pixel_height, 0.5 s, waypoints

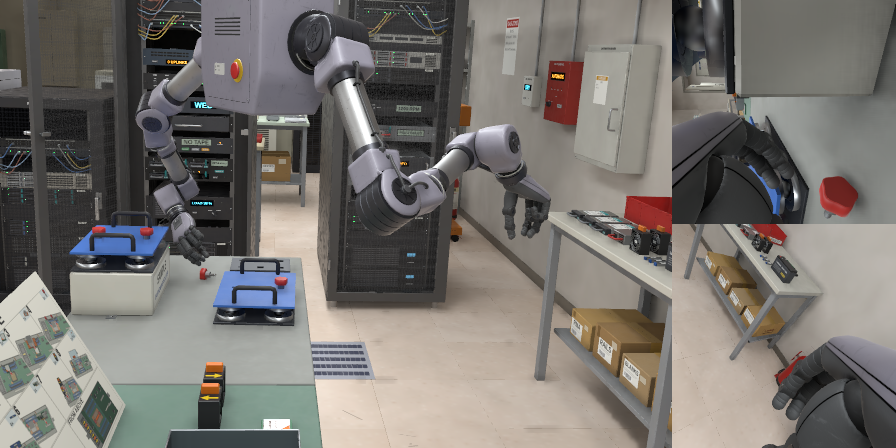R 413 366 1532, 0 100 0, 84 0 55, 31, tips 15 24 125, 22 69 125, 5 69 125, -11 40 66, -27 37 59. L -365 599 2037, 73 68 -7, 10 -1 99, 46, tips 15 -16 125, 23 -77 126, 5 -77 125, -11 -40 66, -27 -38 59. Base. Camera 668, 1 23 97, 100 -4 0

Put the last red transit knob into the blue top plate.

R519231303500500500501t500500500i500501500m500500500r500500499l500500500 L201272020500501500501t500500500i500499500m500500500r500500499l500500500
